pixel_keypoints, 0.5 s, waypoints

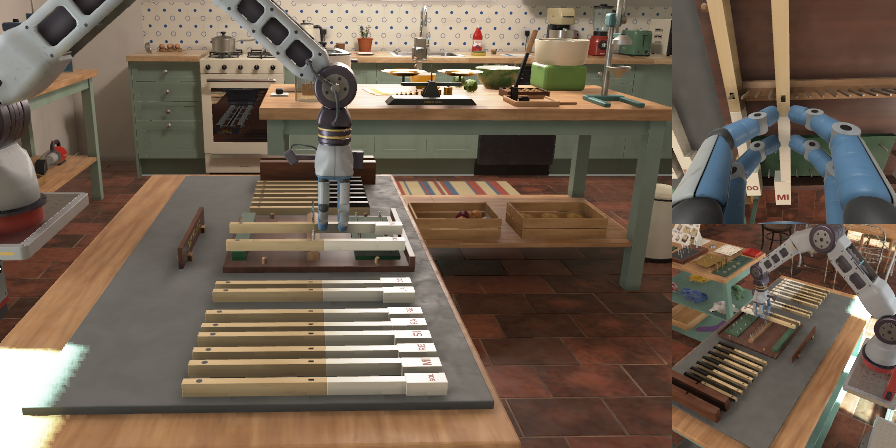R -6 -4 1275, -2 95 31, -4 -31 95, 7, tips 18 -12 146, 18 12 146, -18 12 146, -18 -11 146. Base. Camera 1286, 1 -95 -31

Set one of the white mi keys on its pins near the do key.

R497413504496509506496504501t500513494i500479490m500479490r500521490
